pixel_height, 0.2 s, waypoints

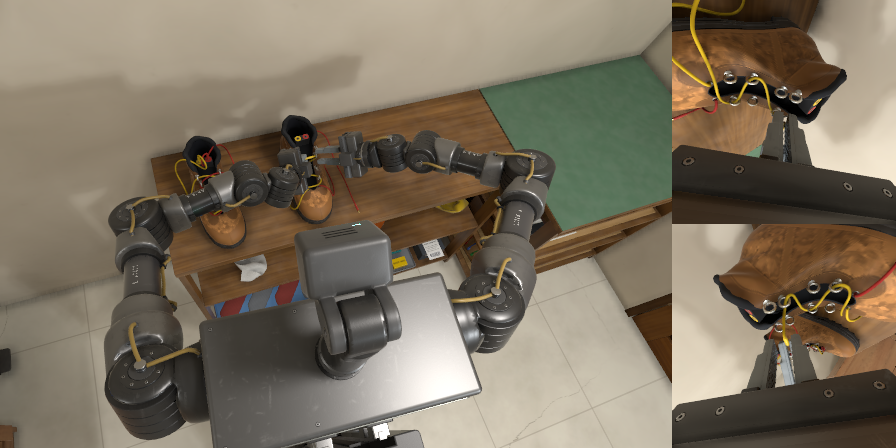R 66 1001 674, -82 51 25, 26 72 -64, 18. L 15 1013 665, 24 59 77, -26 -72 64, 4. Base. Camera 1196, 9 90 43, 99 -10 0

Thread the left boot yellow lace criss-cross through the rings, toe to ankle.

R320155196499499500500 L302159184500501499496 B500500500
